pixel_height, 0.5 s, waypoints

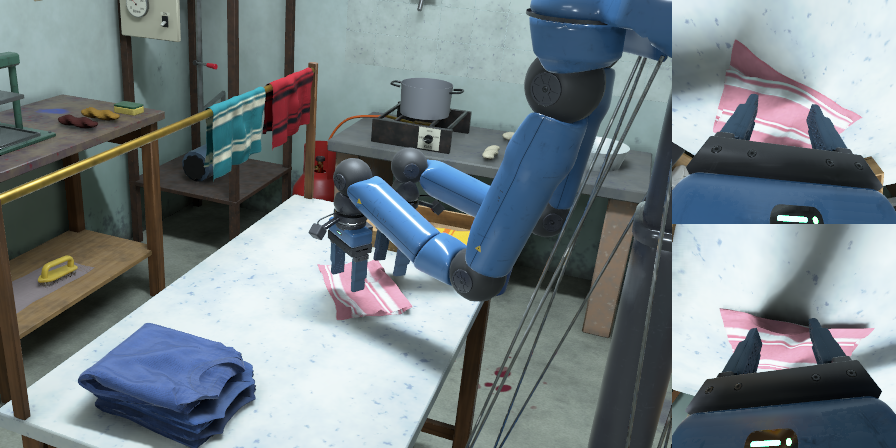R 151 710 1465, -11 99 -2, 50 4 -86, 67. L 57 708 1385, 1 100 6, -51 -5 86, 69. Base. Camera 759, 2 39 92, 100 -5 0

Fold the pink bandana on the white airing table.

R389269039499530493503 L336273041497531495500 B500500500
